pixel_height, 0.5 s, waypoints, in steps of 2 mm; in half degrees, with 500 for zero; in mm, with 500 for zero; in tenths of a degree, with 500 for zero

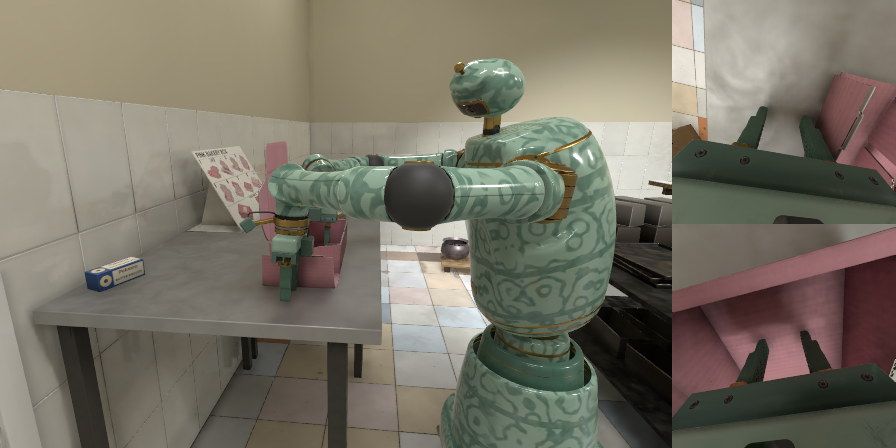R -55 315 990, -3 100 -8, 99 2 -10, 45. L -96 314 697, -6 100 -3, 10 4 99, 46. Base. Camera 1131, 0 25 97, 100 0 0

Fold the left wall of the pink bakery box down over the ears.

R315250401500500501501 L289288405500500500500 B500500500
